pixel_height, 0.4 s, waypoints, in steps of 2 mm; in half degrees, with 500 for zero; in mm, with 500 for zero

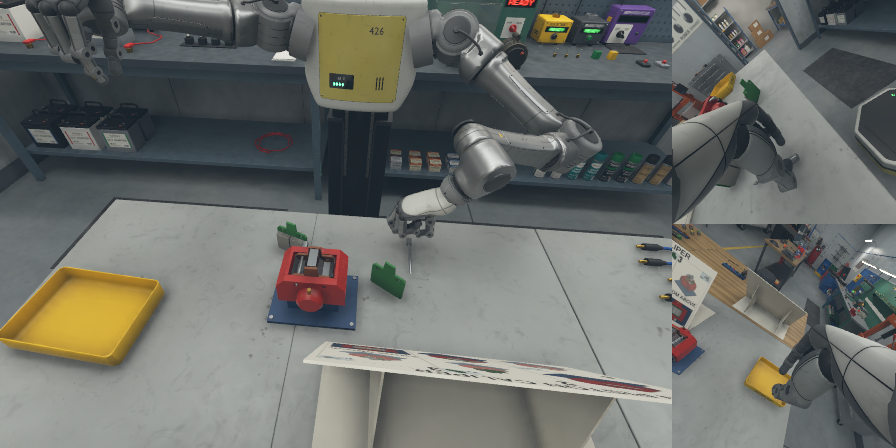R -332 180 506, 0 100 0, -14 0 -99, 8, tips 16 33 134, 17 67 135, 7 47 80, -10 44 72. L 178 552 539, 0 100 0, 100 0 -9, 12, tips 16 -31 122, 18 -72 124, 7 -46 76, -11 -45 66. Camera 1463, 1 69 72, 100 -1 0

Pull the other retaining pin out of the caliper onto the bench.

R105070641500500500499t500501500i500501500m500500500r500500500 L366218504499500489501t500500500i500501500m500499504r501501504
